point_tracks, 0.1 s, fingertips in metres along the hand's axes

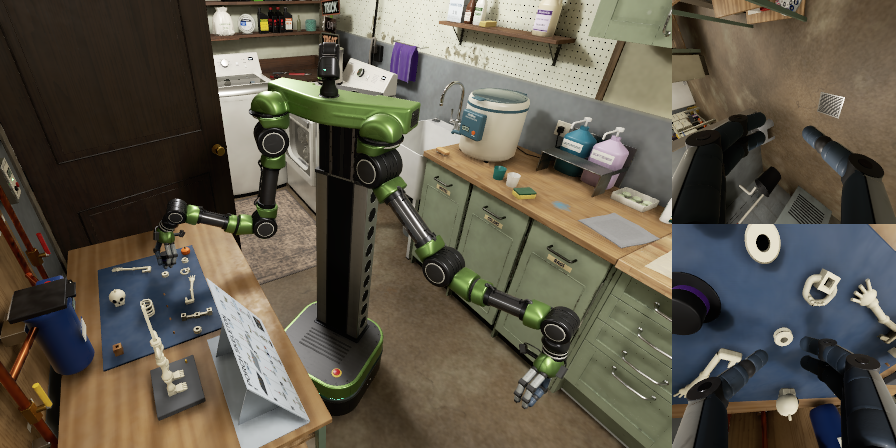R -692 158 1553, -9 98 18, 84 17 -51, 35, tips 0 -26 145, 12 26 147, -12 25 146. L 518 478 1044, -47 88 7, 72 34 61, 40, tips 0 29 146, 12 -28 147, -12 -28 147. Base. Camera 1069, 2 -83 -55
0: (163.8, 233.1, 1.532)
1: (159.3, 260.6, 1.567)
2: (167.5, 263.7, 1.539)
3 thumb: (0.000, -0.026, 0.145)
4 index: (0.012, 0.026, 0.147)
5 middle: (-0.012, 0.025, 0.146)
10: (548.9, 361.8, 1.035)
11: (530.6, 400.1, 1.062)
12: (521.4, 398.8, 1.025)
13 thumb: (0.000, 0.029, 0.146)
14 index: (0.012, -0.028, 0.147)
15 middle: (-0.012, -0.028, 0.147)
base: (0.000, 0.000, 0.000)

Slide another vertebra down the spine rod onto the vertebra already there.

0: (163.7, 236.2, 1.534)
1: (159.2, 263.5, 1.569)
2: (167.5, 266.6, 1.541)
10: (548.9, 361.9, 1.035)
11: (530.7, 400.2, 1.062)
12: (521.4, 398.9, 1.025)
13 thumb: (0.000, 0.028, 0.146)
15 middle: (-0.012, -0.027, 0.147)
